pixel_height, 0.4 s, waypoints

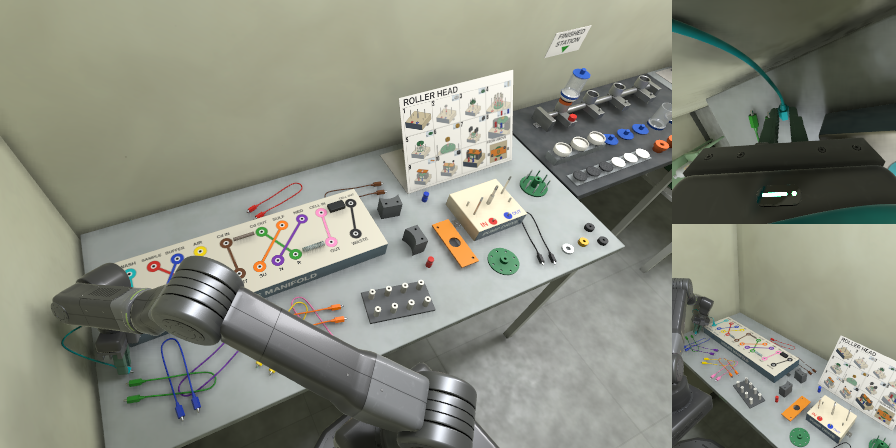R -435 983 320, -2 90 -43, -14 42 90, 14. Base. Camera 1009, 4 80 60, 100 -5 0

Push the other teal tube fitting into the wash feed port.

R121359045501501500486 B500499500
